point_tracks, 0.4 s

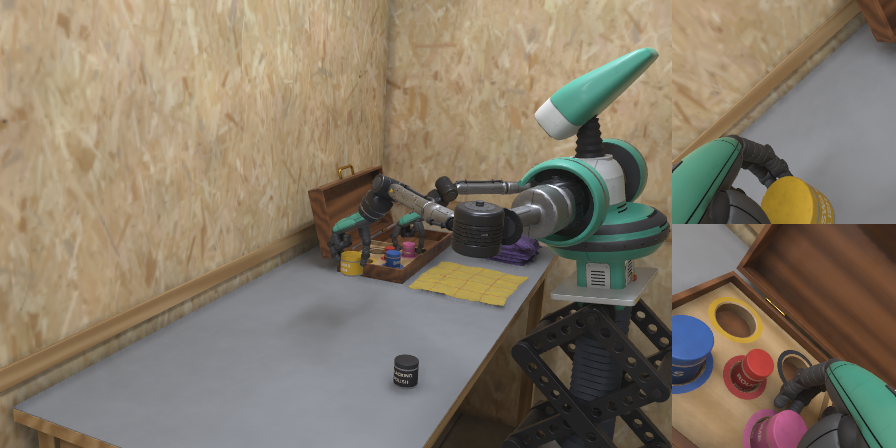R 224 75 2153, -2 96 27, -93 -11 35, 50, tips 15 14 125, 24 79 126, 6 79 125, -10 40 66, -22 39 59. L 36 86 1726, -2 96 26, 85 15 -50, 49, tips 16 -12 124, 24 -76 125, 6 -75 125, -10 -43 56, -22 -42 51. Base. Camera 690, 2 -96 -26
0: (409.1, 209.8, 2.121)
1: (418.4, 248.8, 2.141)
2: (396.6, 246.0, 2.165)
3: (0.015, 0.014, 0.125)
4: (0.024, 0.079, 0.126)
5: (0.006, 0.079, 0.125)
6: (-0.010, 0.040, 0.066)
7: (-0.022, 0.039, 0.059)
10: (350.9, 210.8, 1.694)
11: (361.7, 260.3, 1.709)
12: (337.8, 255.3, 1.743)
13: (0.016, -0.012, 0.124)
14: (0.024, -0.076, 0.125)
15: (0.006, -0.075, 0.125)
16: (-0.010, -0.043, 0.056)
17: (-0.022, -0.042, 0.051)
base: (0.000, 0.000, 0.000)

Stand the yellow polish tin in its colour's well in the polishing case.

0: (409.8, 202.0, 2.116)
1: (419.0, 241.2, 2.136)
2: (397.2, 238.5, 2.160)
3: (0.015, 0.015, 0.125)
7: (-0.021, 0.039, 0.059)
10: (351.7, 207.3, 1.725)
11: (359.5, 255.4, 1.742)
12: (341.5, 251.5, 1.770)
13: (0.016, -0.026, 0.123)
14: (0.023, -0.069, 0.124)
15: (0.006, -0.069, 0.123)
16: (-0.010, -0.042, 0.056)
17: (-0.021, -0.041, 0.052)
